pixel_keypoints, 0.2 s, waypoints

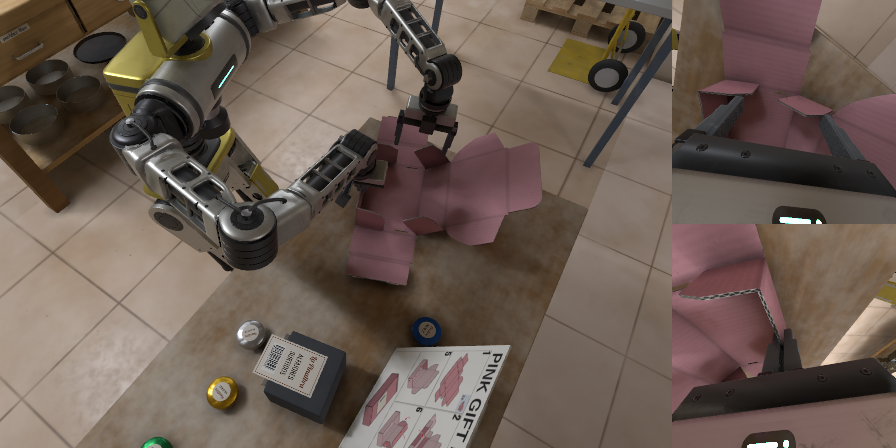R 63 -90 1017, 10 25 96, -97 -18 15, 3. L 208 -195 1044, -5 55 83, 97 24 -10, 106. Base. Camera 846, -2 -57 -82

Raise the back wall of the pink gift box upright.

R523417506529446506523444505 L585322503597388505549370502
